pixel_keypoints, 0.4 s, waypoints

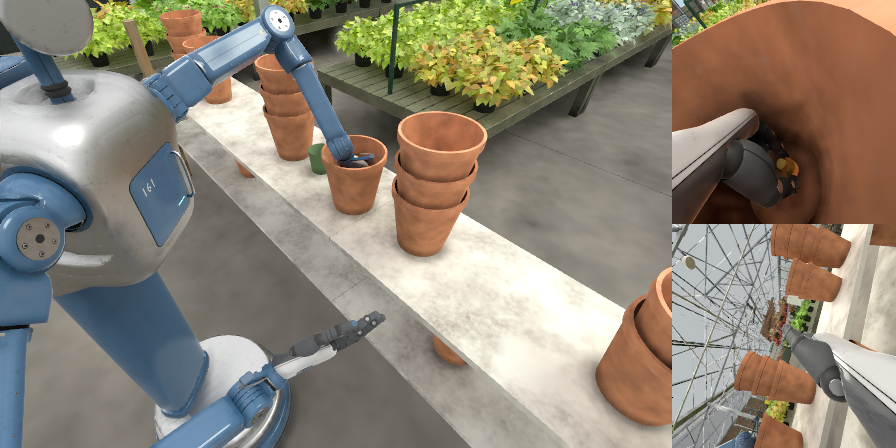R -35 182 851, 14 -89 44, 99 14 -3, 40, tips 79 147 105, 38 200 143, 6 218 145, -25 206 138, -55 171 125. L 101 -124 1450, 10 87 48, -35 48 -80, 15, tips 22 -41 176, 22 -91 178, 9 -64 90, -14 -60 80, -31 -60 72. Camera 1863, -3 -73 -68

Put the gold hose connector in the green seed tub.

R477685499474606499495611499t500500500i500504495r500500500l499503495 L519359416520406425522403417t501487497i502513496m500500500r500500500l501500500
